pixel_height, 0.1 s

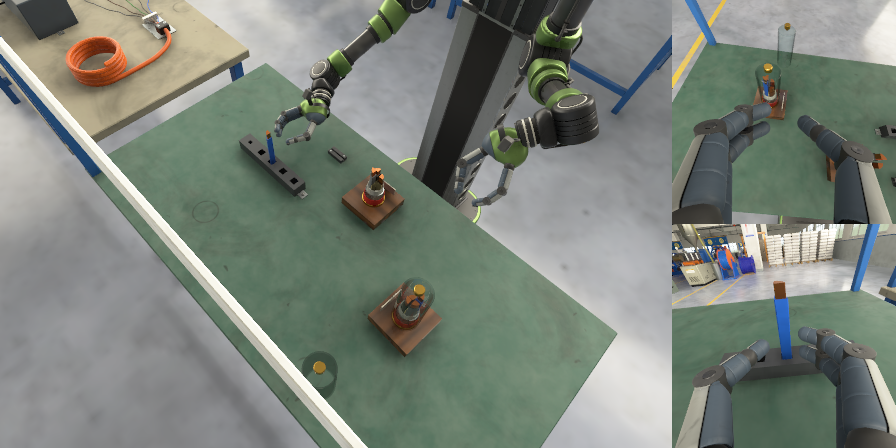R -126 930 846, -73 21 -65, -67 -1 74, 32, tips 0 -25 146, 12 24 146, -12 24 147. L 298 716 499, -53 64 -55, -72 0 69, 29, tips 0 24 146, 12 -22 146, -12 -23 146. Base. Camera 1039, 2 86 51, 100 -3 0

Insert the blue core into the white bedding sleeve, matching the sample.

R282137105499500500501t500500500i500500500m500501500 L468193323500500500499t500500500i500499500m500500500 B500500500
